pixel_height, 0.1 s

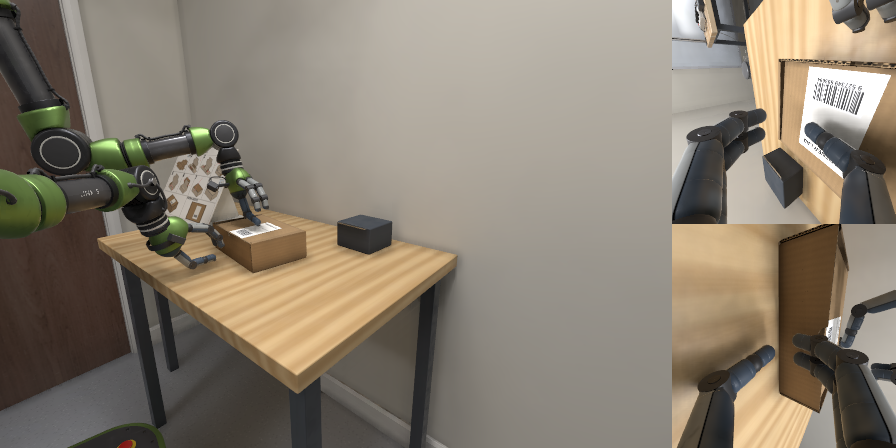R -305 282 755, 54 53 66, 33 -85 41, 19, tips 0 -19 146, 12 18 147, -12 17 147. L -201 202 814, 57 59 -57, -34 80 50, 42, tips 0 31 145, 12 -27 147, -12 -28 146. Base. Camera 325, 0 28 96, 100 0 0

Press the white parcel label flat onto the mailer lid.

R208245067500489500499t500499500i500501500m500501500 L255208134497496504497t500497500i500503500m500502500 B500500500
